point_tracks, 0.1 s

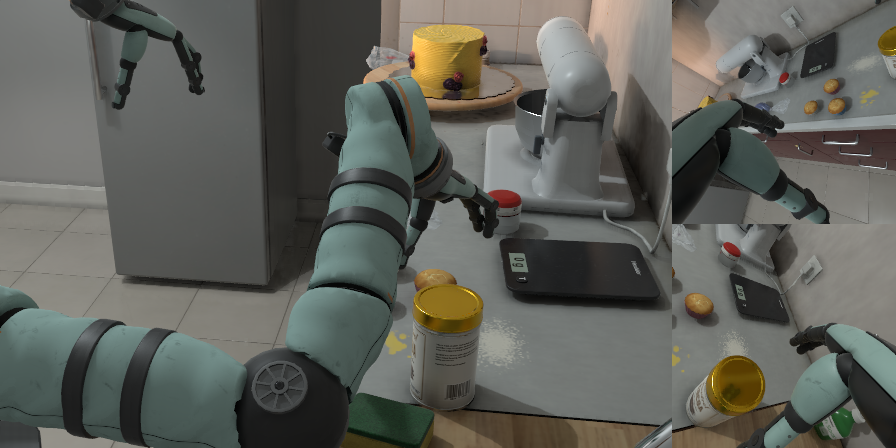R 116 25 915, 0 86 51, 80 -30 52, 81, tips 13 -21 98, 18 99 99, 4 100 100. L -205 -152 979, -1 90 44, -79 26 -55, 81, tips 13 10 103, 18 -89 104, 3 -90 105. Camera 636, 0 -90 -44
0: (449.8, 145.3, 0.854)
1: (406.7, 261.1, 0.889)
2: (474.8, 231.6, 0.941)
3: (0.013, -0.021, 0.098)
4: (0.018, 0.099, 0.099)
5: (0.004, 0.100, 0.100)
10: (148.4, -13.8, 0.926)
11: (117.2, 100.0, 0.951)
12: (196.3, 84.6, 1.006)
13: (0.013, 0.010, 0.103)
14: (0.018, -0.089, 0.104)
15: (0.003, -0.090, 0.105)

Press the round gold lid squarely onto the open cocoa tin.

0: (446.1, 136.6, 0.836)
1: (401.7, 255.1, 0.870)
2: (471.4, 225.8, 0.923)
10: (148.4, -13.7, 0.926)
11: (117.4, 100.0, 0.952)
12: (196.4, 84.6, 1.007)
